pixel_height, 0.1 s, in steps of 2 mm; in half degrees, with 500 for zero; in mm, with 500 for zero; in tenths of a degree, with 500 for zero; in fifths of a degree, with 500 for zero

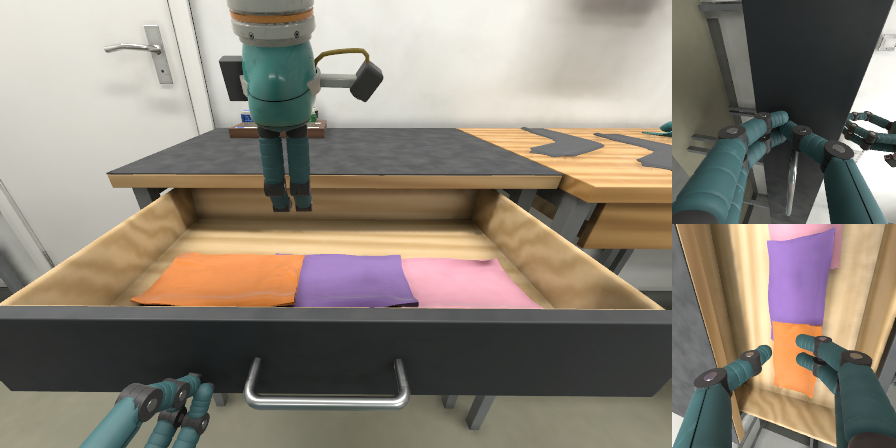R -46 110 291, 0 95 33, 3 33 -95, 26, tips 0 -22 145, 12 21 146, -12 21 146. L -131 243 134, 20 17 96, 3 -98 17, 0, tips 0 4 144, 12 -4 146, -12 -4 146. Base. Head 0 29. Camera 944, 0 48 88, 100 0 0

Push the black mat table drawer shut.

R295187417500500500499t500500500i500500501m500500500 L190385351t500499500i500500500m500501500 B500500500 E500500
